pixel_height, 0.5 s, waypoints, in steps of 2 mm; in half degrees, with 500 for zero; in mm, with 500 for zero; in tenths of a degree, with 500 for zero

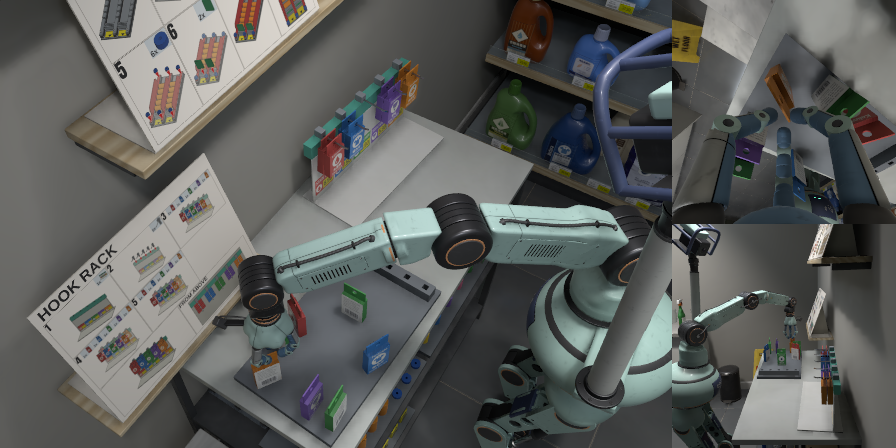R -130 1203 615, 1 100 0, 51 0 86, 18, tips 0 -17 147, 14 9 146, -15 9 146. Base. Camera 2184, 0 79 62, 100 0 0

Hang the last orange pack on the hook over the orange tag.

R272353485500500500486t500509500i494497500m507497500 B500500500
